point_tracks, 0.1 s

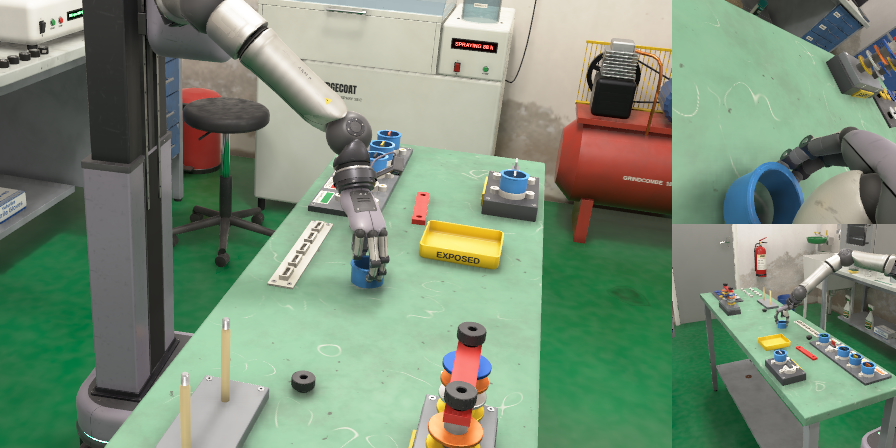R 48 63 1225, -6 91 40, 28 40 -87, 44, tips 12 12 105, 20 68 105, 5 68 105, -8 34 52. Base. Camera 576, 6 -91 -40
0: (373.6, 190.6, 1.177)
1: (360.6, 255.7, 1.253)
2: (374.1, 274.7, 1.197)
3: (0.012, 0.012, 0.105)
4: (0.020, 0.068, 0.105)
5: (0.005, 0.068, 0.105)
6: (-0.008, 0.034, 0.052)
base: (0.000, 0.000, 0.000)

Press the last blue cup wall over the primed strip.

0: (376.3, 156.8, 1.176)
1: (363.9, 226.0, 1.245)
2: (376.0, 239.3, 1.203)
3: (0.014, 0.029, 0.102)
4: (0.019, 0.057, 0.104)
5: (0.005, 0.060, 0.104)
6: (-0.008, 0.034, 0.050)
